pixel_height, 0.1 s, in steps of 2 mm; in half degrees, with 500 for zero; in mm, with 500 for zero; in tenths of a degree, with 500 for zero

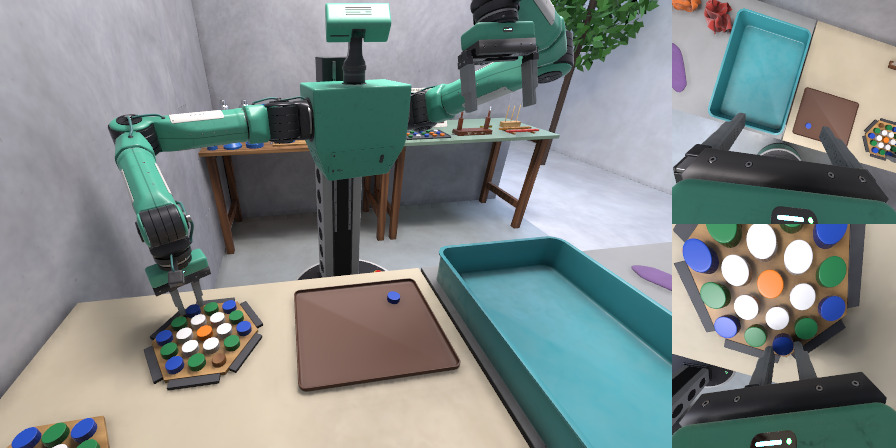R -334 502 516, 1 100 1, -78 1 -62, 29. L 288 84 575, 13 92 -36, -96 3 -27, 110. Base. Camera 1313, 0 50 87, 100 1 0

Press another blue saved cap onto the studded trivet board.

R190303407500500500471 L500100615500500500500 B500500500
